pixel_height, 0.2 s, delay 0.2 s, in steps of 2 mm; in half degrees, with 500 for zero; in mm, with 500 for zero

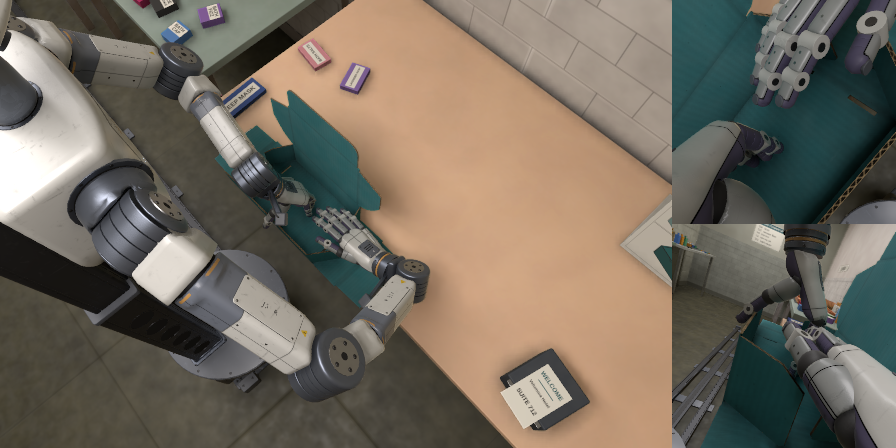R -81 1113 384, -53 83 19, -49 -48 73, 30, tips 56 104 74, 27 143 96, 4 153 102, -17 144 97, -38 124 83. L -198 1094 469, -32 93 -17, -83 -36 -42, 96, tips 16 8 123, 21 -105 124, 4 -107 125, -12 -107 122, -28 -104 102. Camera 1933, -7 92 38, 100 7 0

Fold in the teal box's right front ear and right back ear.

R334255399505506491501t500500501i501500500m500501500r500500501l497496505 L285217415498499505500t500499500i500499500m497502501r500500500l500499500
